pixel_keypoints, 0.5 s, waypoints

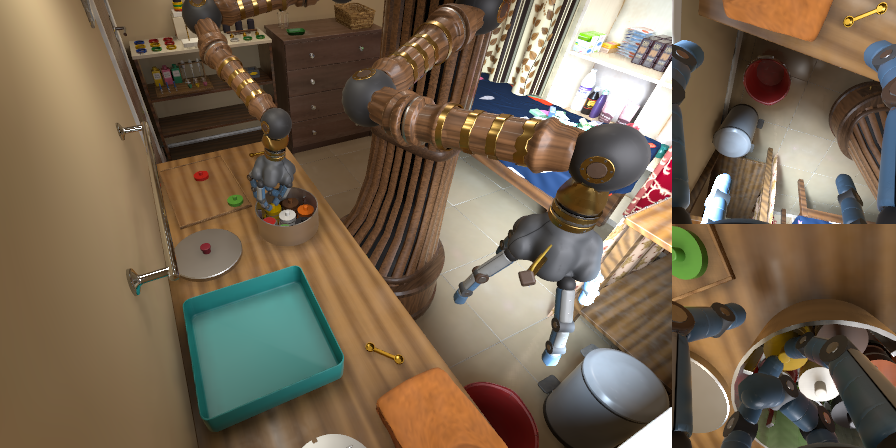R -204 -67 1161, -16 71 69, 82 48 -31, 19, tips 0 -64 179, 14 1 179, 0 -26 113, -16 1 180. L 329 127 634, -1 74 68, -100 -1 0, 195, tips 0 110 179, 110 0 179, 0 -110 179, -110 0 179. Base. Camera 798, 1 -74 -67

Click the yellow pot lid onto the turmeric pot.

R438422500433464499440470502t500500500i509499501m500500500r492498501 L714534500624603500746607499 B500500500
